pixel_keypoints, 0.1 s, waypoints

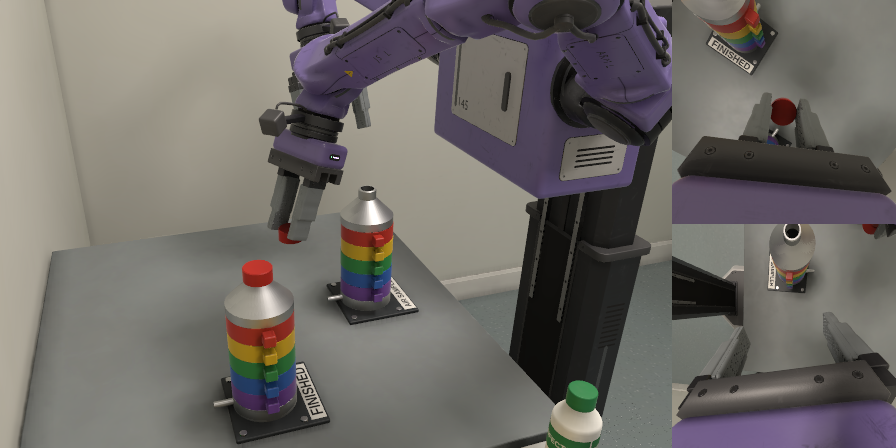R 0 -156 985, 19 97 13, -84 23 -50, 94. L -63 3 833, -27 95 18, -68 -32 66, 32. Base. Camera 1331, 0 -90 -43

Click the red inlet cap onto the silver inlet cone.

R482242523524346522464361527 L518310519490435508500442533 B500500500
